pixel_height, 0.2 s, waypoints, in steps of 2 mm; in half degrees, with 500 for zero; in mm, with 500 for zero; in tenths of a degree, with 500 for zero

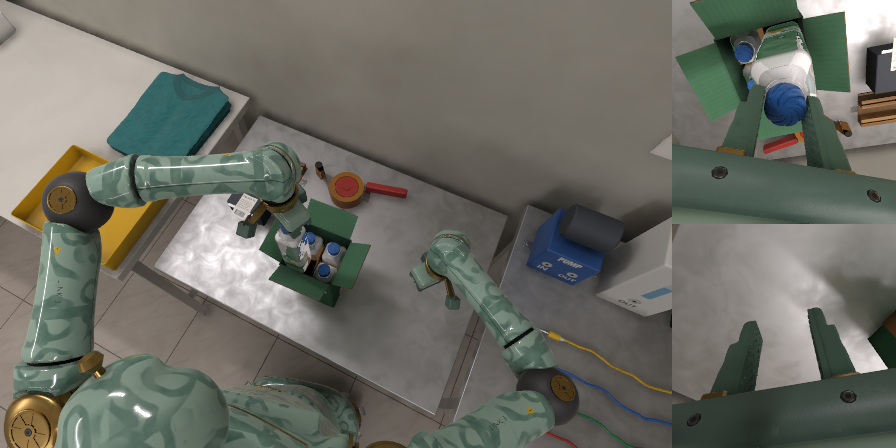R 207 968 270, -1 100 -1, -91 -1 -41, 39. L -111 745 328, 0 100 -1, -63 1 78, 31. Base. Camera 1887, -2 91 41, 100 2 0

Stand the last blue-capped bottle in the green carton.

R428281460 L287231558499500500493 B500500500
